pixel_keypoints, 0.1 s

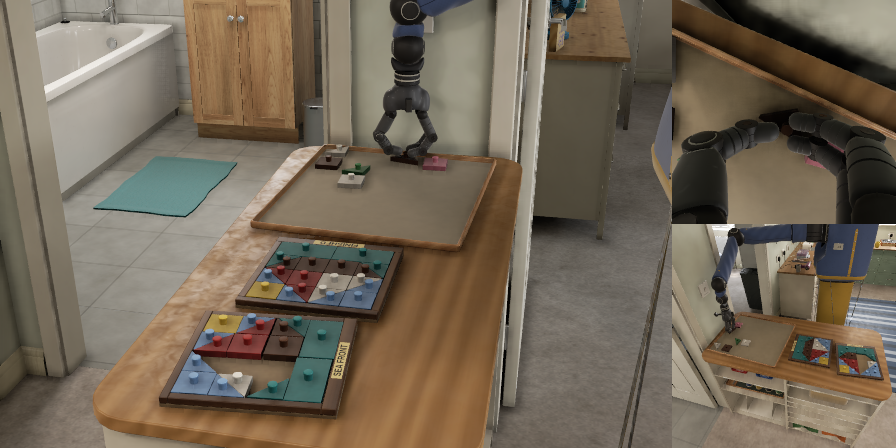R 167 -169 2171, 0 91 42, 100 -3 5, 10, tips 0 -17 159, 15 15 160, -15 15 160. Base. Camera 777, -2 -91 -42

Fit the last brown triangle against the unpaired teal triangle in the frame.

R569327501563398501571398501t500504500i500495500m500495500 B500500500
